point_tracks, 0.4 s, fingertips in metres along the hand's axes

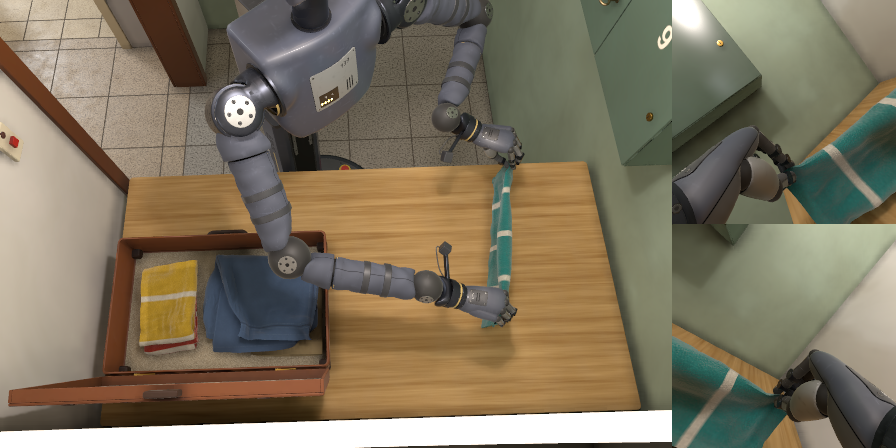R 399 198 1241, 58 40 72, 79 -5 -61, 0, tips 14 39 125, 22 52 126, 1 53 126, -13 47 122, -28 49 109. L 460 -161 1377, 55 46 70, -77 -5 64, 1, tips 17 -38 124, 22 -55 127, 9 -54 126, -12 -47 121, -28 -49 110. Base. Camera 1402, -2 -35 -94
0: (483.7, 290.8, 1.155)
1: (498.2, 305.8, 1.247)
2: (506.5, 306.3, 1.235)
3 thumb: (0.014, 0.039, 0.125)
4 index: (0.022, 0.052, 0.126)
5 middle: (0.001, 0.053, 0.126)
6 ring: (-0.013, 0.047, 0.122)
7 little: (-0.028, 0.049, 0.109)
10: (493.6, 136.3, 1.293)
11: (505.2, 162.4, 1.384)
12: (513.1, 162.2, 1.370)
13 thumb: (0.017, -0.038, 0.124)
14 index: (0.022, -0.055, 0.127)
15 middle: (0.009, -0.054, 0.126)
16 ring: (-0.012, -0.047, 0.121)
17 little: (-0.028, -0.049, 0.110)
base: (0.000, 0.000, 0.000)

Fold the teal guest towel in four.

0: (469.3, 291.4, 1.175)
1: (485.2, 306.1, 1.266)
2: (493.2, 306.5, 1.254)
3 thumb: (0.022, 0.086, 0.096)
4 index: (0.018, 0.024, 0.111)
5 middle: (0.005, 0.038, 0.118)
6 ring: (-0.013, 0.047, 0.121)
7 little: (-0.027, 0.049, 0.109)
10: (480.3, 138.6, 1.313)
11: (493.5, 164.3, 1.402)
12: (500.7, 164.1, 1.389)
13 thumb: (0.021, -0.080, 0.098)
14 index: (0.019, -0.024, 0.112)
15 middle: (0.005, -0.041, 0.118)
base: (0.000, 0.000, 0.001)
